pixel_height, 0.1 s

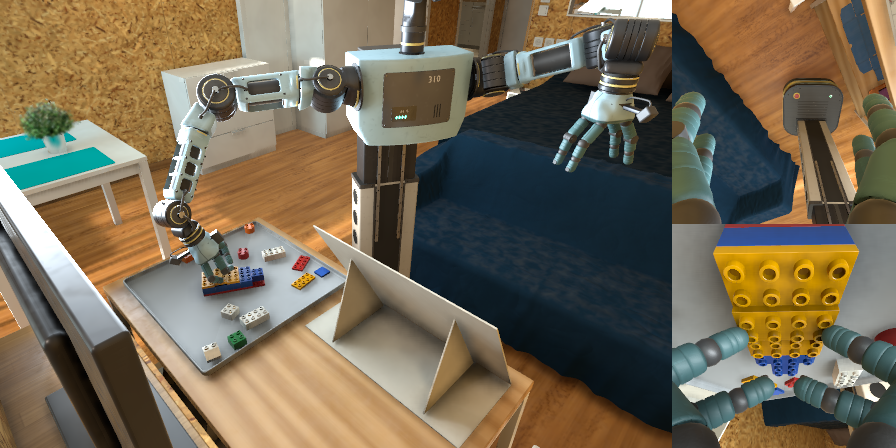R -297 686 891, 43 89 14, -27 -2 96, 47, tips 19 -30 114, 19 32 116, -19 14 108, -19 -15 108. L 513 341 798, 0 100 0, -97 0 -23, 112, tips 19 66 131, 19 -66 131, -19 -66 131, -19 66 131. Base. Camera 733, -1 52 85, 100 2 0

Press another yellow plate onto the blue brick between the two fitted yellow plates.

R228273039500500500485t500509496i500483492m500503501r500497502 L593157393500500500500 B500500500
